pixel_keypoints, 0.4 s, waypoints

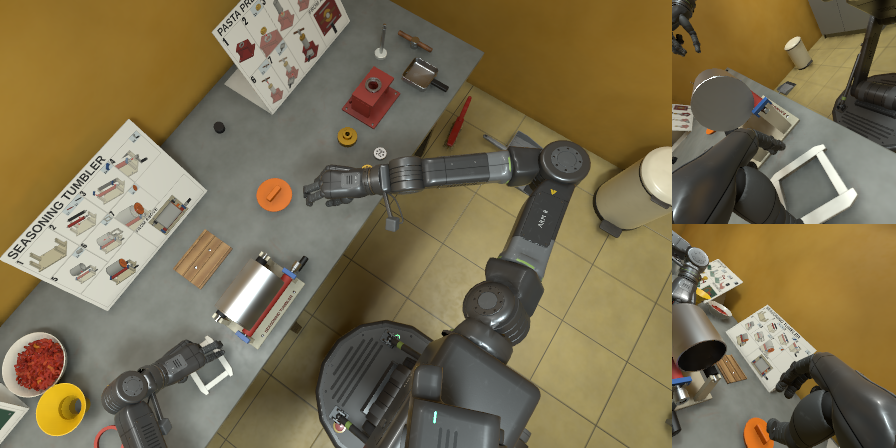R -36 -53 1045, -46 25 85, -89 -15 -43, 33, tips 15 23 125, 23 70 125, 6 70 126, -10 40 66, -22 39 60. L -337 349 1116, 1 28 96, -79 59 -17, 96, tips 15 12 123, 23 -103 125, 6 -106 125, -10 -40 66, -21 -39 60. Base. Camera 1225, -1 -29 -96

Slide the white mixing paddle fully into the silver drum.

R508440500493468499474462501t500500499i500499500m500500500r500500500l501500499 L355708542351728538388685537t500500500i500497499m500500500r500500500l500500500 B500500500
